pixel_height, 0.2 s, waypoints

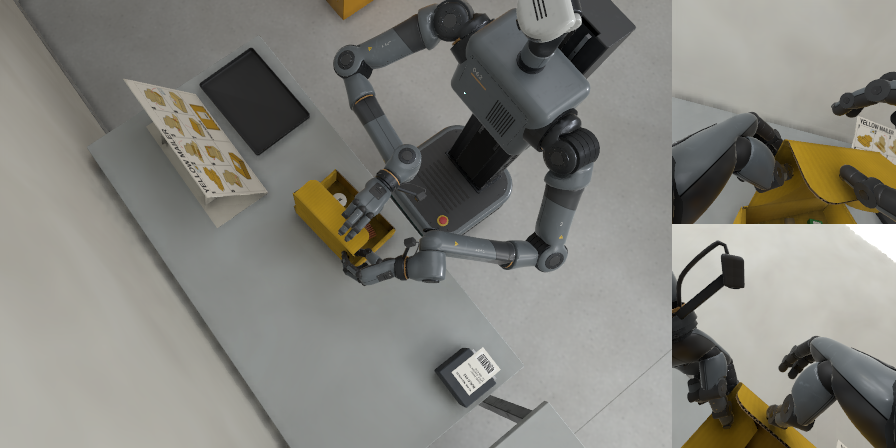R 39 1228 269, -58 60 -54, -37 -79 -49, 51, tips 17 14 123, 27 82 125, 6 82 125, -13 40 67. L 35 1310 220, -63 49 60, 70 3 71, 1, tips 16 -38 123, 24 -56 124, 6 -56 124, -14 -43 56. Base. Camera 1511, 0 97 22, 100 0 0

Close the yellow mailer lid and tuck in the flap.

R348231272512500487505t501496501i500500500m500499499r500500500 L348253199500500500499t501482493i500510496m500511495r500501500 B500500500
